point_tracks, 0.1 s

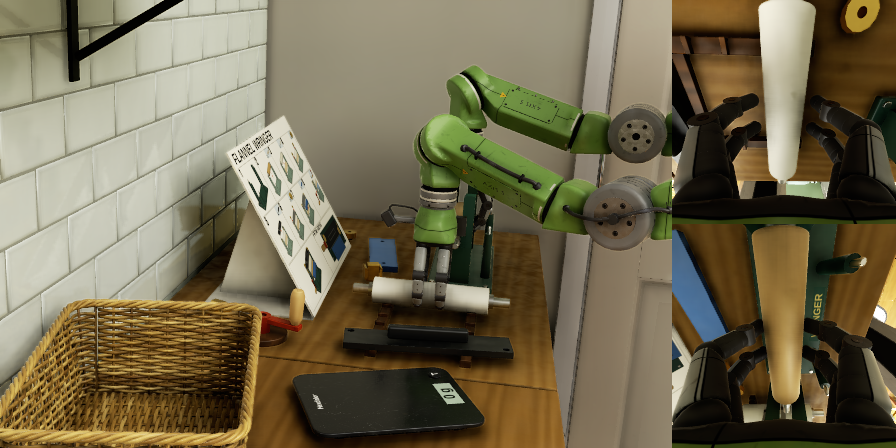R 238 -4 1760, -5 96 26, 98 9 -16, 37, tips 18 -26 146, 18 27 146, -18 27 146, -18 -26 146. L 160 114 1523, -5 96 26, 18 -25 95, 56, tips 18 36 147, 18 -36 147, -18 -36 147, -18 36 147. Base. Camera 1442, 5 -96 -26
0: (463.8, 159.8, 1.729)
1: (443.7, 219.6, 1.765)
2: (473.5, 222.4, 1.756)
3: (0.018, -0.026, 0.146)
4: (0.018, 0.027, 0.146)
5: (-0.018, 0.027, 0.146)
6: (-0.018, -0.026, 0.146)
10: (436.2, 221.8, 1.491)
11: (432.6, 284.0, 1.559)
12: (428.7, 298.7, 1.486)
13: (0.018, 0.036, 0.147)
14: (0.018, -0.036, 0.147)
15: (-0.018, -0.036, 0.147)
16: (-0.018, 0.036, 0.147)
base: (0.000, 0.000, 0.000)

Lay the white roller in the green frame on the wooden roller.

0: (463.9, 160.3, 1.729)
1: (447.7, 220.4, 1.764)
2: (469.6, 222.5, 1.757)
3: (0.018, -0.013, 0.142)
4: (0.018, 0.007, 0.140)
5: (-0.018, 0.006, 0.139)
6: (-0.018, -0.006, 0.139)
10: (436.3, 221.8, 1.491)
11: (432.5, 284.7, 1.555)
12: (429.0, 298.0, 1.490)
13: (0.018, 0.030, 0.147)
14: (0.018, -0.030, 0.147)
15: (-0.018, -0.030, 0.147)
16: (-0.018, 0.030, 0.147)
